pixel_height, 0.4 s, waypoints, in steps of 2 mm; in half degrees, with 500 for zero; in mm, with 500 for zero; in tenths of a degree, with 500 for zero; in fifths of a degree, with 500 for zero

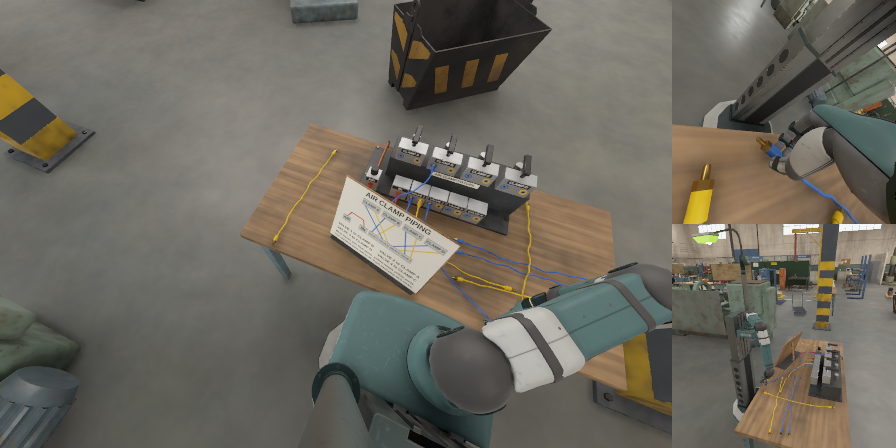R 565 967 93, -5 100 8, -89 -1 -45, 8, tips 15 34 124, 21 59 125, 4 56 125. Base. Head 23 63. Camera 1811, 0 89 45, 100 0 0

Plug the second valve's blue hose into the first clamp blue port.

R505311472519473492492t502522491i499486495m501491496 B500500500
